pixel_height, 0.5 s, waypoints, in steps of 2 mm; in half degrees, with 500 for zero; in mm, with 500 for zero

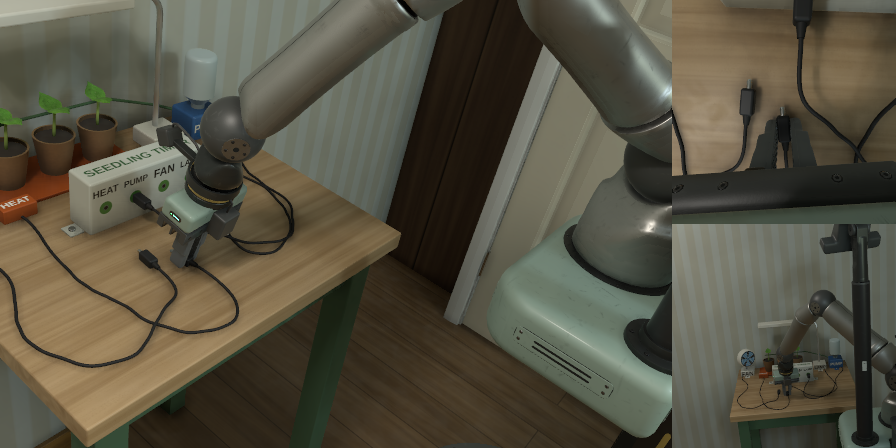R -99 594 754, -22 97 14, 53 0 85, 13. Camera 1390, 10 56 82, 98 -18 0

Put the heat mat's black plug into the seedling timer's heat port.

R175225419500504500487
